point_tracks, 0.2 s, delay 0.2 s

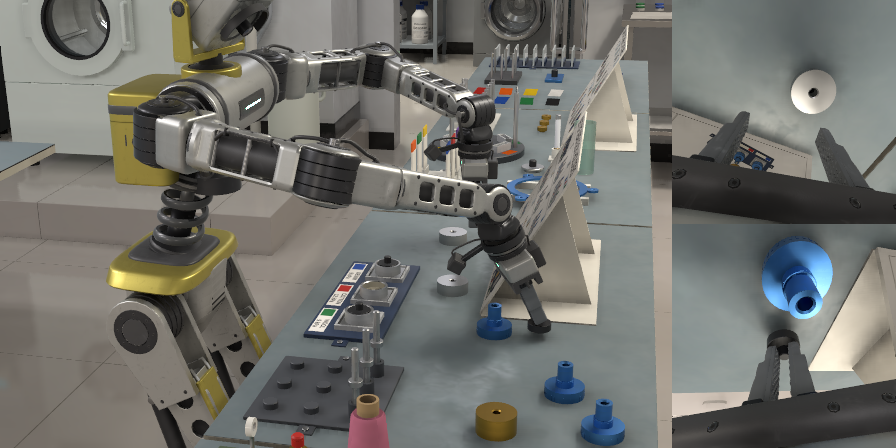R 322 143 1741, 43 84 34, -13 -32 94, 12. L 271 -19 2143, 2 95 33, 7 -33 94, 76. Base. Camera 1567, -2 -95 -32
0: (507.7, 250.1, 1.700)
1: (538.6, 315.9, 1.726)
2: (532.5, 308.0, 1.756)
10: (473.3, 154.9, 2.103)
11: (470.9, 206.0, 2.188)
12: (473.2, 221.4, 2.097)
base: (0.000, 0.000, 0.000)

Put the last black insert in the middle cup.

0: (475.7, 212.9, 1.713)
1: (506.6, 279.0, 1.738)
2: (502.5, 272.4, 1.766)
10: (473.3, 154.9, 2.103)
11: (470.9, 206.0, 2.188)
12: (473.1, 221.4, 2.097)
